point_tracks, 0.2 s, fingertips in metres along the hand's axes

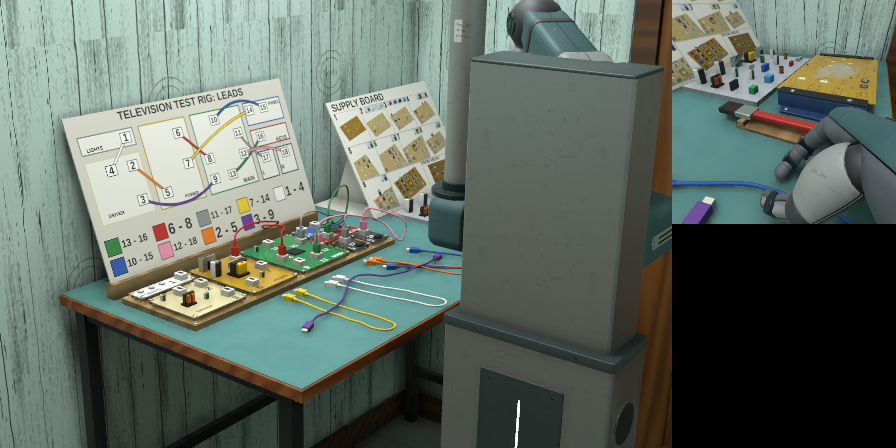R 286 61 2017, -56 59 58, 54 -26 80, 5, tips 16 34 123, 16 65 123, 6 44 73. Base. Camera 698, 0 -95 -31
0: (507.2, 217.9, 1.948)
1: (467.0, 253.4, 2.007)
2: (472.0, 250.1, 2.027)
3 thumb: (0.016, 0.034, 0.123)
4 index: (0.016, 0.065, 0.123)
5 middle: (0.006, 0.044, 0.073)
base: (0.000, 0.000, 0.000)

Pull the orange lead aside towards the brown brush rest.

0: (504.7, 201.3, 1.946)
1: (467.4, 240.8, 2.001)
2: (471.1, 238.2, 2.018)
3 thumb: (0.018, 0.058, 0.113)
4 index: (0.019, 0.041, 0.115)
5 middle: (0.006, 0.044, 0.070)
